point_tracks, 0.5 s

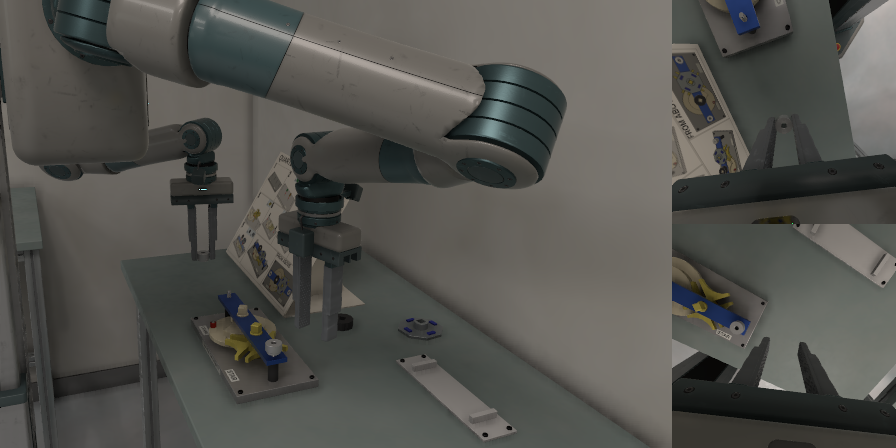R -31 153 987, -4 96 29, 72 23 -66, 48. L -291 64 1428, -4 95 31, -96 5 -28, 26. Base. Camera 592, 4 -95 -30
0: (317.1, 249.4, 0.952)
1: (299.5, 316.9, 1.009)
2: (330.5, 331.7, 0.965)
10: (201.0, 199.7, 1.391)
11: (191.4, 253.0, 1.421)
12: (212.9, 251.7, 1.434)
base: (0.000, 0.000, 0.000)

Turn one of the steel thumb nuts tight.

0: (300.6, 242.2, 0.982)
1: (278.7, 311.2, 1.027)
2: (318.9, 318.7, 1.007)
10: (223.0, 207.7, 1.281)
11: (218.6, 265.1, 1.313)
12: (228.6, 264.6, 1.318)
